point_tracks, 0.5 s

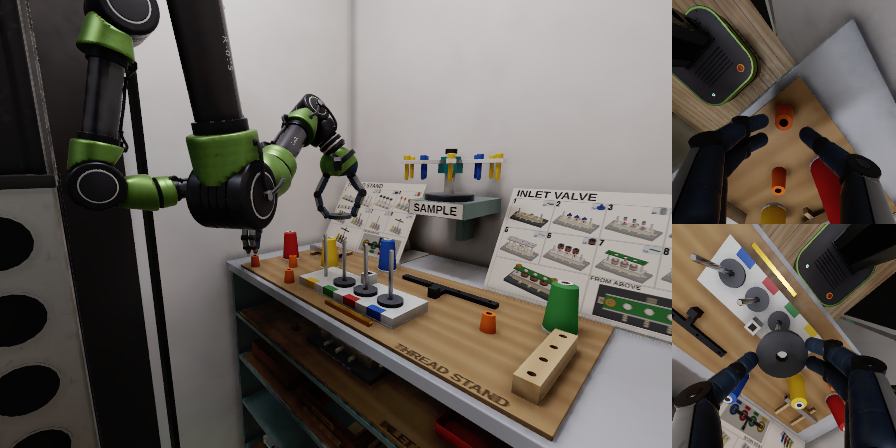R 7 -32 761, 1 98 17, -100 1 -4, 51, tips 0 -37 145, 12 31 147, -12 31 147. L -267 74 1012, 1 98 18, 8 -18 98, 33, tips 0 26 145, 12 -25 146, -12 -25 146. Base. Camera 327, -1 -98 -18
0: (337.8, 160.4, 0.740)
1: (352.4, 210.0, 0.763)
2: (323.6, 210.3, 0.760)
3: (0.000, -0.037, 0.145)
4: (0.012, 0.031, 0.147)
5: (-0.012, 0.031, 0.147)
10: (251.2, 209.2, 0.990)
11: (256.1, 243.5, 1.038)
12: (250.6, 247.6, 0.986)
13: (0.000, 0.026, 0.145)
14: (0.012, -0.025, 0.146)
15: (-0.012, -0.025, 0.146)
base: (0.000, 0.000, 0.000)

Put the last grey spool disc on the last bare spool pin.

0: (324.8, 176.8, 0.806)
1: (335.7, 222.0, 0.829)
2: (314.6, 222.2, 0.827)
3: (0.000, -0.032, 0.145)
4: (0.012, 0.027, 0.146)
5: (-0.012, 0.027, 0.146)
10: (251.0, 209.2, 0.990)
11: (256.0, 243.6, 1.038)
12: (250.5, 247.7, 0.986)
13: (0.000, 0.025, 0.146)
15: (-0.012, -0.025, 0.147)
